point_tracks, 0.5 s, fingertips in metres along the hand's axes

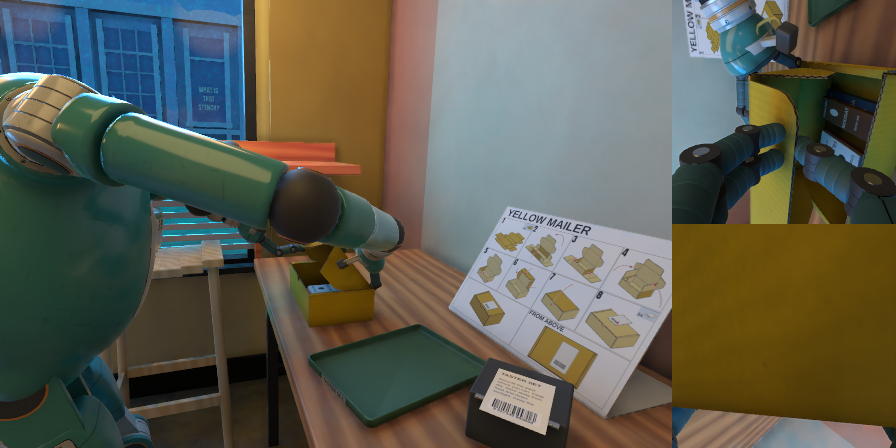R 57 108 947, -17 38 91, -46 -85 27, 100, tips 0 -59 146, 12 57 147, -12 57 147. L -80 40 869, 83 39 39, -44 90 4, 3, tips 0 13 147, 12 -7 145, -12 -7 146. Base. Camera 401, 3 -98 -20
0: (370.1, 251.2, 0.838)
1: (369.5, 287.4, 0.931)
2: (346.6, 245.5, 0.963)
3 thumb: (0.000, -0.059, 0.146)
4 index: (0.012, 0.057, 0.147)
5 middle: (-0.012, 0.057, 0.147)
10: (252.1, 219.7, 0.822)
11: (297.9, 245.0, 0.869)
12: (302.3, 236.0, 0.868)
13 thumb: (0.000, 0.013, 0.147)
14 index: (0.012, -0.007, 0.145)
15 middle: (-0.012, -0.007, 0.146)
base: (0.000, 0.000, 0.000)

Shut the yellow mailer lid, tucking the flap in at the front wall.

0: (370.4, 253.1, 0.835)
1: (370.9, 287.7, 0.930)
2: (348.4, 247.5, 0.960)
3 thumb: (0.000, -0.055, 0.147)
4 index: (0.012, 0.058, 0.147)
5 middle: (-0.012, 0.058, 0.147)
10: (256.8, 224.1, 0.831)
11: (300.0, 252.9, 0.875)
12: (306.1, 242.2, 0.874)
13 thumb: (0.000, 0.016, 0.145)
14 index: (0.012, -0.015, 0.146)
15 middle: (-0.012, -0.015, 0.146)
